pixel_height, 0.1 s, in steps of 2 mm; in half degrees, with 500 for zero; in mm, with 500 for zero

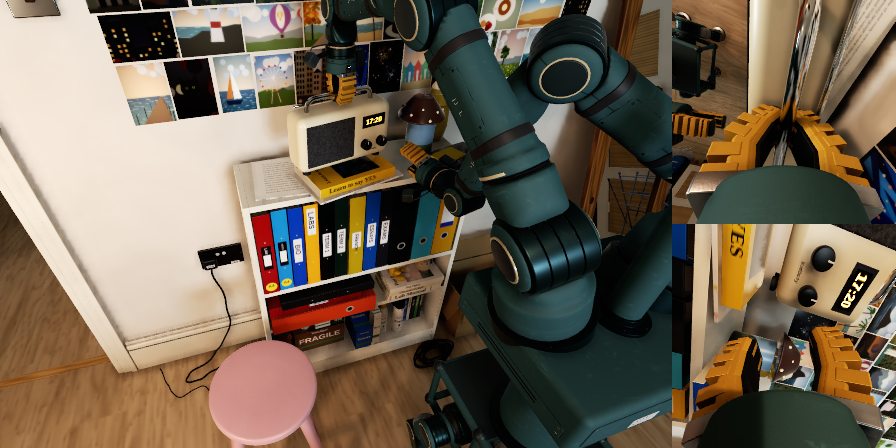R 189 491 869, -44 3 90, -41 -90 -17, 46. L 11 354 927, 0 100 -1, -49 1 87, 0. Camera 1459, 0 63 78, 100 0 0

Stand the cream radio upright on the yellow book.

R409160482505494496499 L345093554500500500500
